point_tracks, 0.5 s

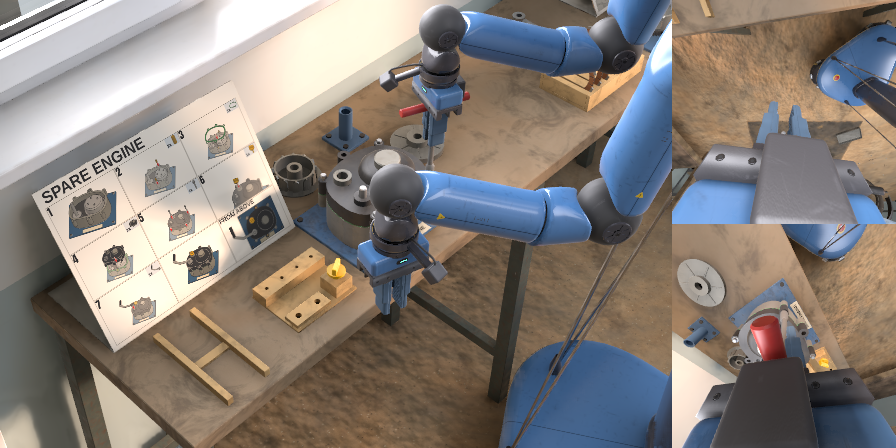R 172 -156 1888, 0 72 70, 39 64 -66, 10. L 84 115 1628, 0 72 69, 88 -33 33, 19. Base. Camera 1402, 0 -72 -70
0: (437.1, 78.8, 1.805)
1: (428.8, 129.3, 1.898)
2: (436.4, 139.1, 1.879)
10: (392.8, 243.1, 1.544)
11: (401.1, 294.6, 1.634)
12: (379.0, 303.5, 1.621)
base: (0.000, 0.000, 0.000)

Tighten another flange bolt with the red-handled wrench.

0: (437.2, 74.1, 1.798)
1: (430.0, 126.6, 1.888)
2: (435.6, 133.1, 1.875)
10: (392.5, 243.1, 1.545)
11: (400.8, 294.6, 1.634)
12: (378.8, 303.5, 1.621)
